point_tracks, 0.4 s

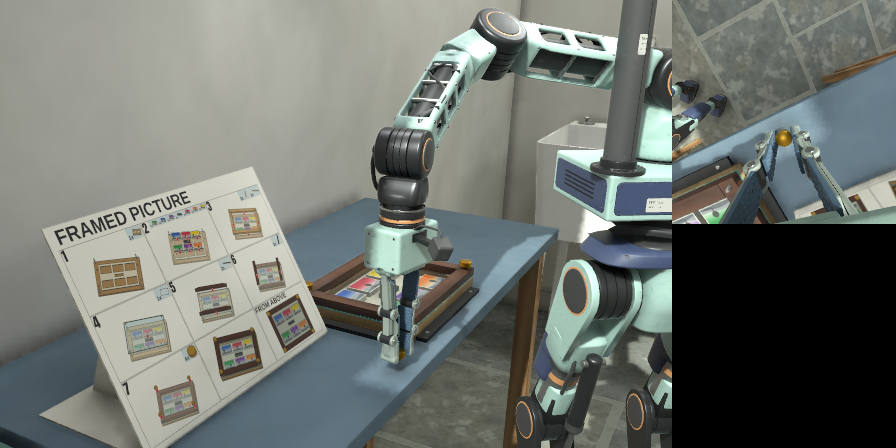R 89 174 1072, -1 96 27, -65 20 -74, 23. Base. Camera 516, 2 -96 -29
0: (399.5, 264.3, 1.040)
1: (405.3, 338.4, 1.088)
2: (387.9, 347.8, 1.056)
base: (0.000, 0.000, 0.000)

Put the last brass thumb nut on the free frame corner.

0: (412.7, 214.9, 1.077)
1: (411.7, 288.4, 1.125)
2: (408.4, 295.9, 1.096)
